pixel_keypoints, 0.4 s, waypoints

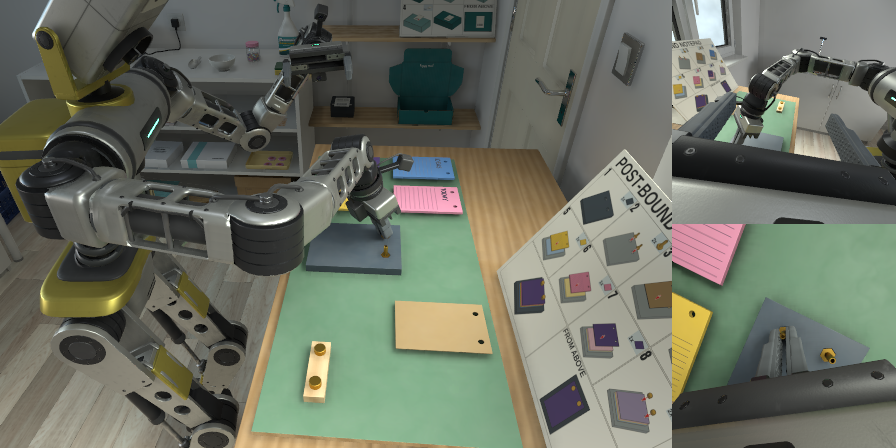R 96 11 964, 33 62 71, 55 48 -68, 7. L -36 -291 950, 5 64 -77, -99 10 2, 110. Base. Camera 615, -2 -81 -58

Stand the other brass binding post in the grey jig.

R530447500540499507554516493 L480246500 B500500500
